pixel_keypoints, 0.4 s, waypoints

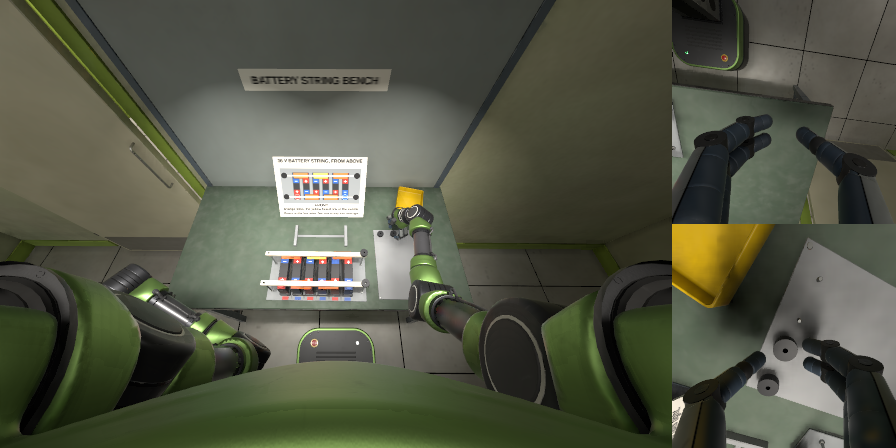R 274 32 1051, 0 50 87, 48 76 -44, 40, tips 0 -29 145, 12 28 146, -12 28 146. L -586 261 752, 1 50 87, -100 3 -1, 26, tips 0 22 145, 12 -21 147, -12 -21 147. Base. Head 0 60. Camera 1834, 0 -50 -87

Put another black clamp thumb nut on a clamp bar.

R562493520553506515559517521t500506500i500493500m500494500 L298602500t500499501i500500500m500500500 B500500500 E500500
